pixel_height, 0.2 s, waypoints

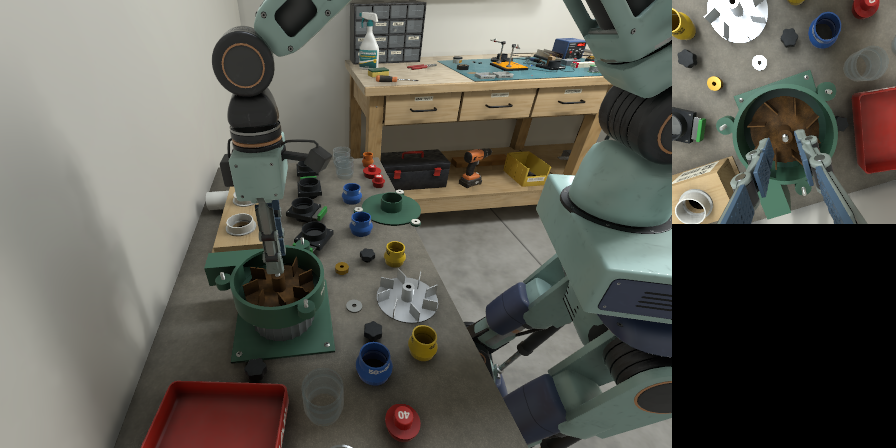R -102 353 431, 1 100 -1, 5 -1 -100, 32. Base. Camera 505, -1 57 82, 100 2 0

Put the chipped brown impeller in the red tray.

R274252152500500501500 B500500500
